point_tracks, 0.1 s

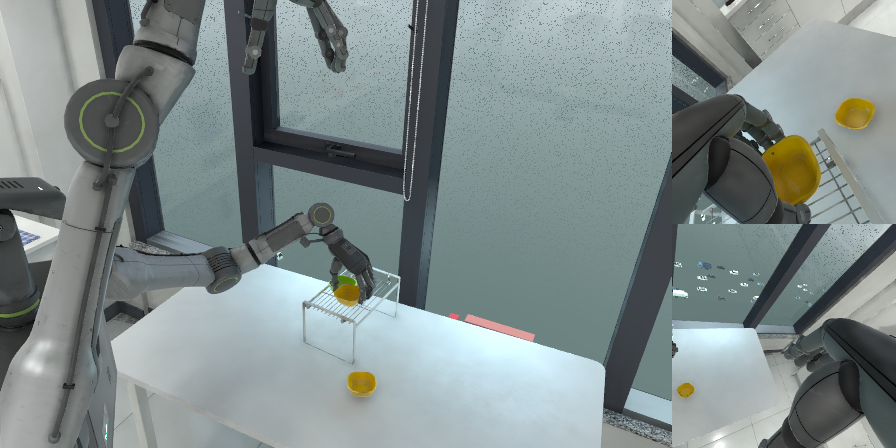R -69 -255 829, -1 89 46, 95 -13 29, 114, tips 18 -13 147, 25 124 148, 5 125 149, -15 125 145, -33 123 122. L 38 204 1545, -2 89 46, -84 -26 48, 71, tips 18 -12 148, 25 -102 149, 5 -101 149, -14 -96 145, -33 -98 130. Camera 1093, 1 -89 -46
0: (289.5, -21.8, 0.775)
1: (249.2, 63.6, 0.810)
2: (331.7, 60.0, 0.849)
3: (0.018, -0.013, 0.147)
4: (0.025, 0.124, 0.148)
5: (0.005, 0.125, 0.149)
6: (-0.015, 0.125, 0.145)
7: (-0.033, 0.123, 0.122)
10: (348.9, 257.2, 1.489)
11: (334.9, 287.1, 1.567)
12: (361.0, 297.2, 1.523)
13: (0.018, -0.012, 0.148)
14: (0.025, -0.102, 0.149)
15: (0.005, -0.101, 0.149)
16: (-0.014, -0.096, 0.145)
17: (-0.033, -0.098, 0.130)

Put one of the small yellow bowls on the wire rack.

0: (289.5, -21.8, 0.775)
1: (249.2, 63.6, 0.810)
2: (331.6, 59.9, 0.849)
10: (348.8, 263.1, 1.498)
11: (337.1, 293.4, 1.572)
12: (358.7, 301.8, 1.535)
13: (0.018, -0.018, 0.148)
14: (0.025, -0.097, 0.149)
15: (0.005, -0.097, 0.148)
16: (-0.015, -0.096, 0.145)
